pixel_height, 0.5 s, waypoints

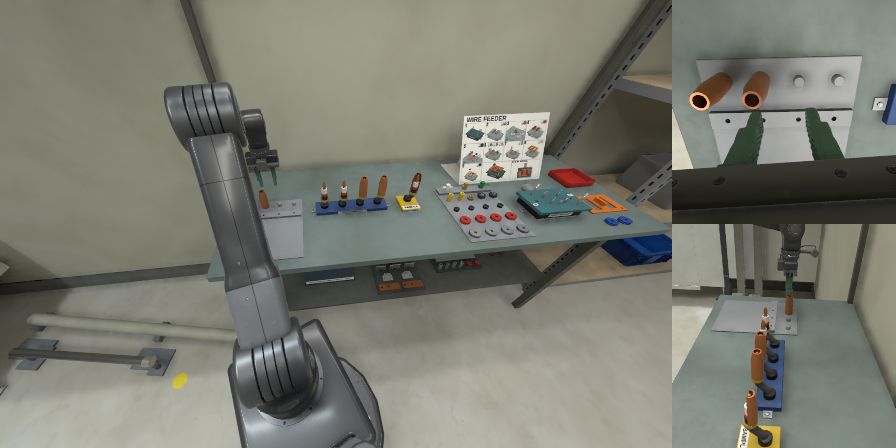R -261 495 727, 0 100 -1, 98 0 19, 41. Base. Camera 620, 0 70 71, 100 0 0

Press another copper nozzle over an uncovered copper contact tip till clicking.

R259186102501494500501 B500499500
